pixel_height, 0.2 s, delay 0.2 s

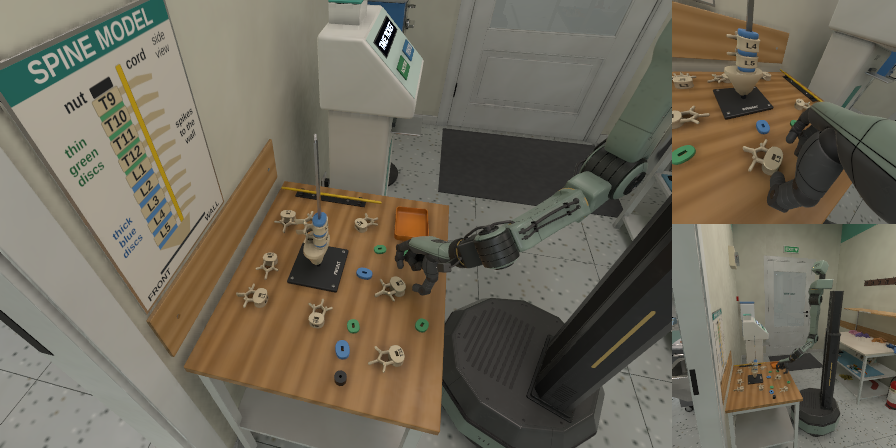R 176 764 572, -32 94 -10, -40 -3 92, 35, tips 20 19 135, 21 94 136, 8 52 89, -13 48 80. Base. Camera 825, -1 71 71, 100 1 0

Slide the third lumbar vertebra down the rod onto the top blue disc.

R409279057488499526501t500500500i500499499m500500500r500500500 B500500500
